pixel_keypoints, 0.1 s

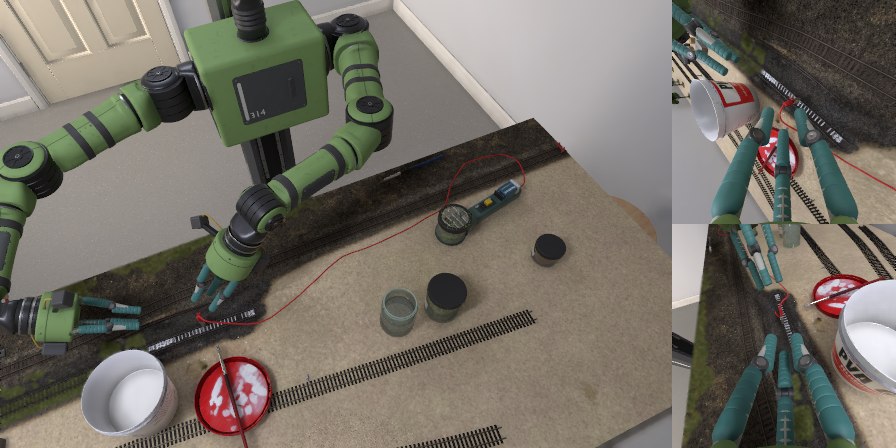R -373 175 842, 89 13 44, 32 50 -80, 20. L -240 137 861, -52 71 48, 13 -49 86, 29. Camera 875, -4 -56 -83

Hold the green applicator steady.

R222637500 L405529489381584487371606485
